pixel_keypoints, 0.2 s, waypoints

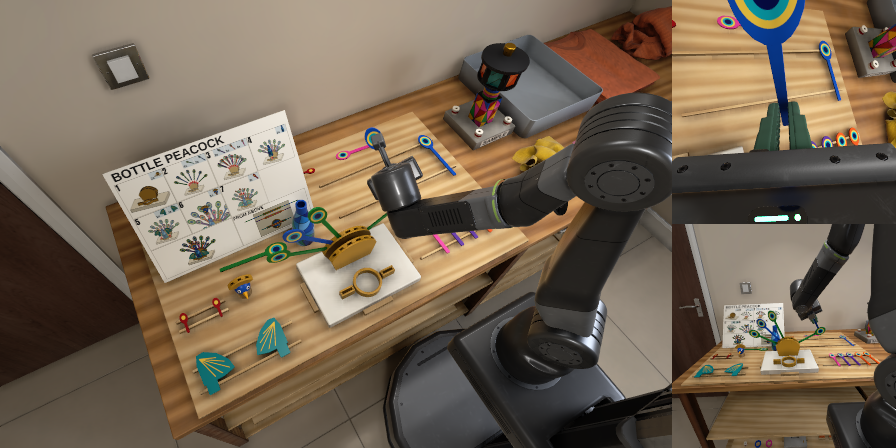R 138 -119 960, 13 -22 97, 86 -46 -22, 9. Base. Camera 944, 2 -53 -85

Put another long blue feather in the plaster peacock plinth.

R553462473540443471549438475 B500500500
